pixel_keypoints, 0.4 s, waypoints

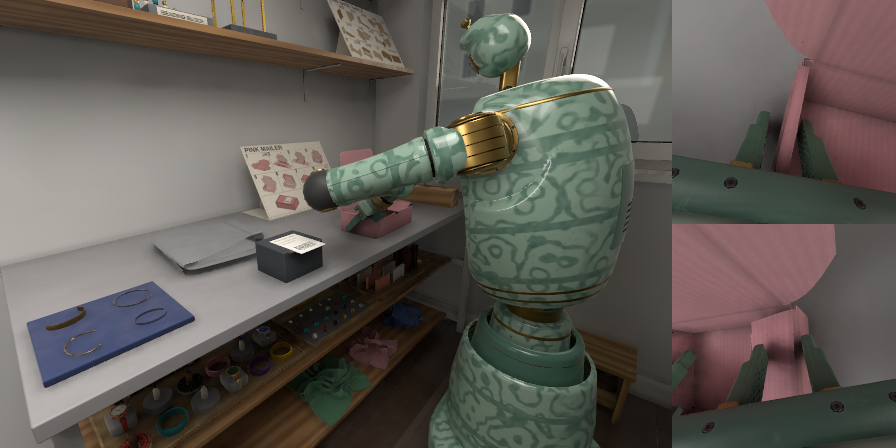R 188 -88 1165, -55 76 34, 51 -2 86, 36. L 57 5 1022, -57 58 58, 60 -19 78, 30. Base. Camera 338, -2 -95 -30

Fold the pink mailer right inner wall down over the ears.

R570435485547471509552469499 L539471503520503504511507504 B500500500
